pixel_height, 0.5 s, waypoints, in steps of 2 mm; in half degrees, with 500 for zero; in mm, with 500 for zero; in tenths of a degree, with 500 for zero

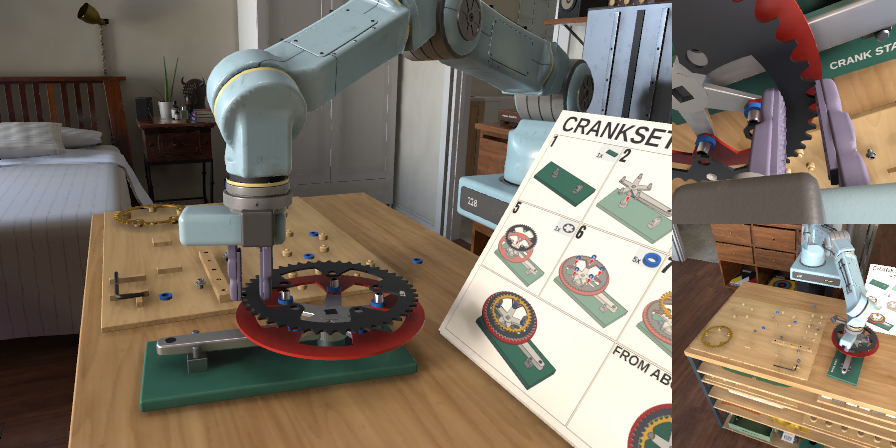R -79 240 560, -1 100 -1, -99 -1 -11, 18. Base. Camera 1156, 0 29 96, 100 -1 0

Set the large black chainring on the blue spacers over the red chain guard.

R260291457499501499482 B500500500
